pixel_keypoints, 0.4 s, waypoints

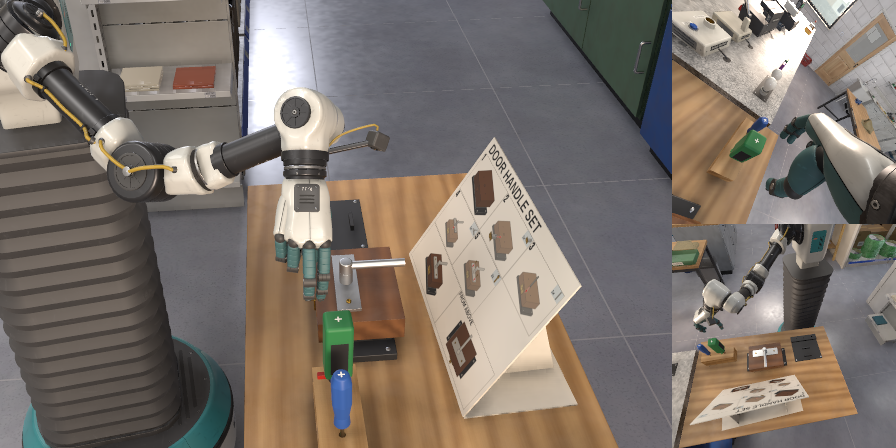R -31 71 1111, -5 81 59, 6 59 -81, 64, tips 15 7 124, 23 86 125, 6 86 125, -10 40 66, -21 39 60. Base. Camera 1010, -1 -80 -60

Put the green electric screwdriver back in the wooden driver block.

done
